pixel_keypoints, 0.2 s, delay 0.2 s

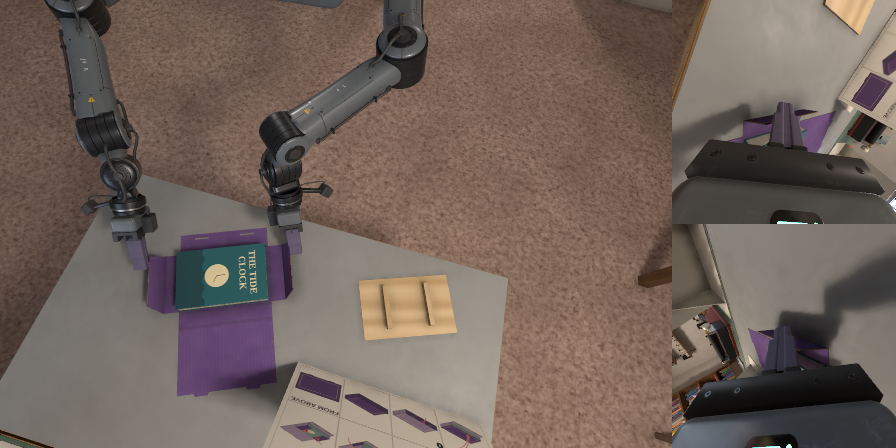R -439 89 836, 1 94 34, -13 -34 93, 0. L -95 57 870, 8 84 54, 14 52 -84, 0. Base. Camera 890, 6 -37 -93

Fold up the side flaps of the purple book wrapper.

R290487513298564509303557516 L459471517466541513466531519 B500500500
